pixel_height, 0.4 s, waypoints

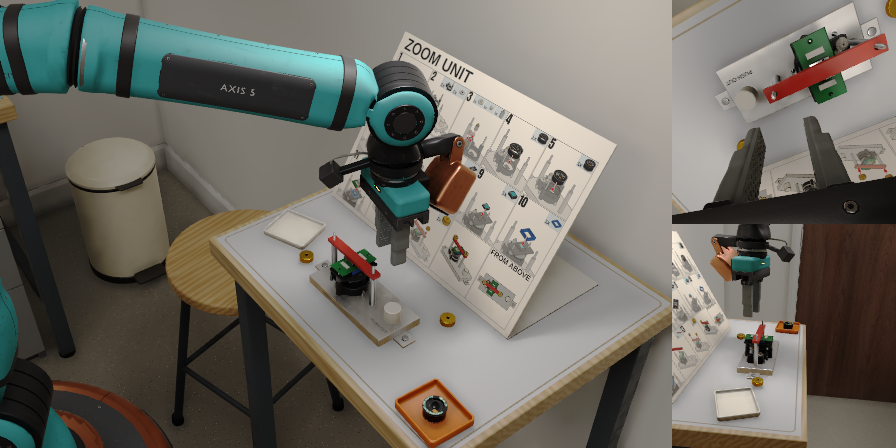R 70 704 842, 0 100 0, -40 0 91, 34. Camera 814, 0 62 79, 100 1 0

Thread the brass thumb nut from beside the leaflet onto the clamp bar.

R419262097501383500500
